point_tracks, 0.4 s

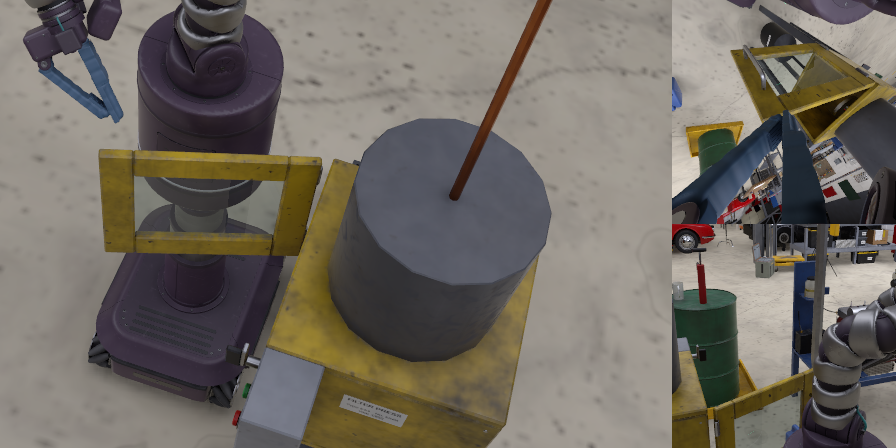R -389 -189 1729, 36 83 44, 92 -39 -2, 0. Camera 2632, 16 -53 -83
0: (78.6, 51.7, 1.676)
1: (105.7, 116.3, 1.729)
2: (116.3, 111.8, 1.729)

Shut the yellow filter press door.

0: (70.1, 74.8, 1.737)
1: (105.5, 134.8, 1.774)
2: (115.2, 128.5, 1.775)
